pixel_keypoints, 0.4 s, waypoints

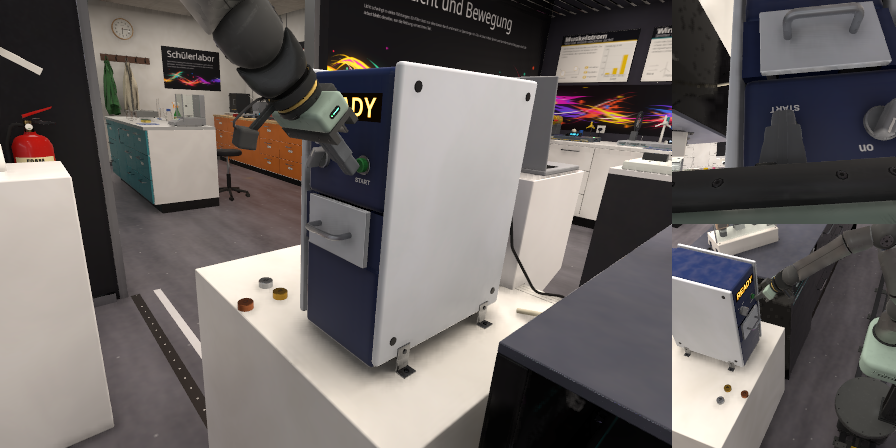R 19 -88 561, 52 56 64, -63 -26 73, 0. Camera 447, 4 -95 -30

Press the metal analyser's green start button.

R472319515522412513513409513
